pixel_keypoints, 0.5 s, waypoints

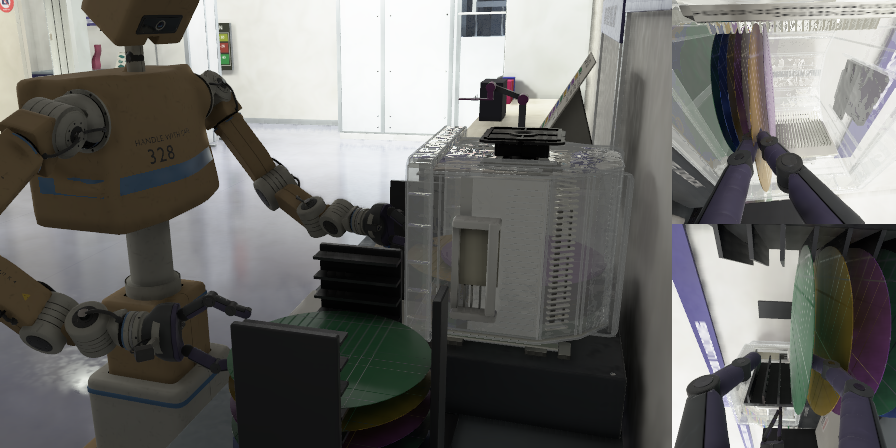R -138 165 1005, 99 1 -11, 2 96 29, 53, tips 0 -35 146, 0 34 147. L 186 13 1367, 77 11 -63, -7 -96 -25, 0, tips 0 -24 142, 0 -35 158. Base. Camera 1455, -2 -96 -29

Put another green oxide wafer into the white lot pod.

R330659499405628499408698500t500500500i500502499 L546498498595501498595515498t500465462i500565479 B500500500
